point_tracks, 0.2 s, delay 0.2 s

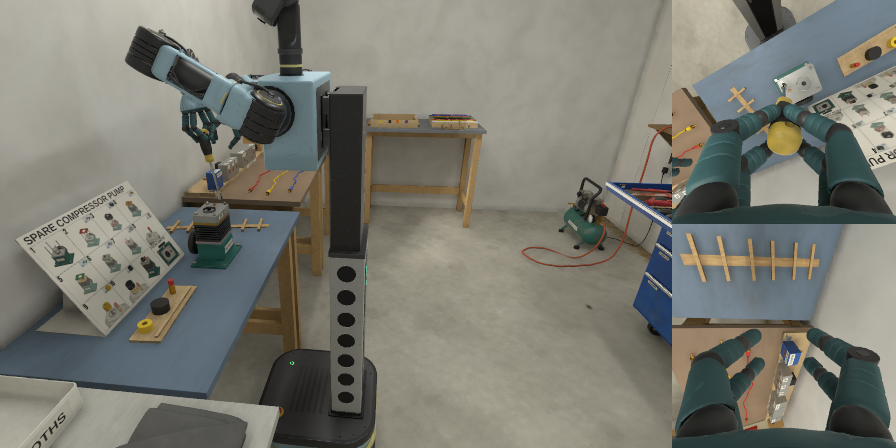R -427 -314 1508, -34 79 51, -94 -27 -21, 46, tips 18 -31 131, 19 31 131, -19 31 131, -19 -31 131. L -414 -271 1241, 16 93 34, -56 37 -74, 2, tips 20 7 129, 19 -11 130, -19 -7 129, -19 12 130. Base. Camera 667, 0 -91 -42
0: (229.0, 110.9, 1.446)
1: (231.1, 143.1, 1.515)
2: (213.7, 137.6, 1.501)
3: (0.018, -0.031, 0.131)
4: (0.019, 0.031, 0.131)
5: (-0.019, 0.031, 0.131)
6: (-0.019, -0.031, 0.131)
10: (191.7, 96.6, 1.200)
11: (199.7, 137.1, 1.233)
12: (205.4, 135.6, 1.249)
13: (0.020, 0.007, 0.129)
14: (0.019, -0.011, 0.130)
15: (-0.019, -0.007, 0.129)
16: (-0.019, 0.012, 0.130)
base: (0.000, 0.000, 0.000)

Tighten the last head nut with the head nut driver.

0: (229.0, 110.9, 1.446)
1: (231.2, 143.1, 1.515)
2: (213.8, 137.6, 1.501)
10: (192.6, 97.7, 1.205)
11: (201.3, 137.9, 1.239)
12: (205.7, 136.6, 1.255)
13: (0.019, -0.002, 0.125)
14: (0.019, 0.009, 0.120)
15: (-0.019, 0.008, 0.121)
16: (-0.019, -0.008, 0.121)
